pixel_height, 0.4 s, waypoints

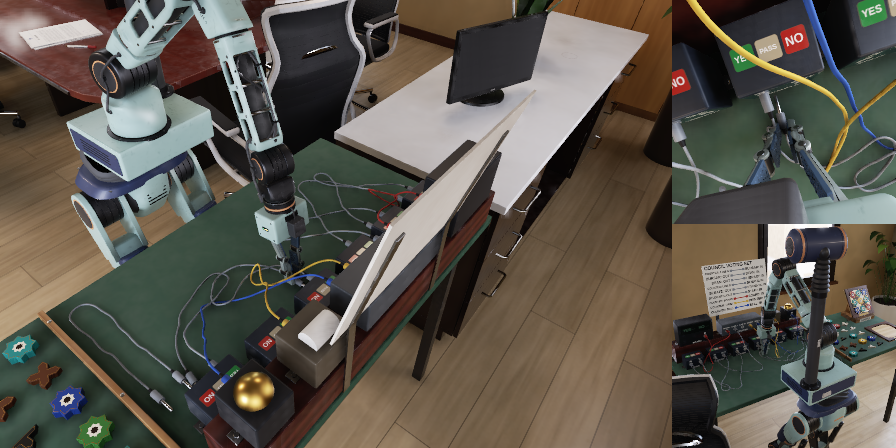R -70 808 725, 12 99 -11, -66 0 -75, 12. Base. Camera 833, 2 67 74, 100 -3 0

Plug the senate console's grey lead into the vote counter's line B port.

R286275024500500500488
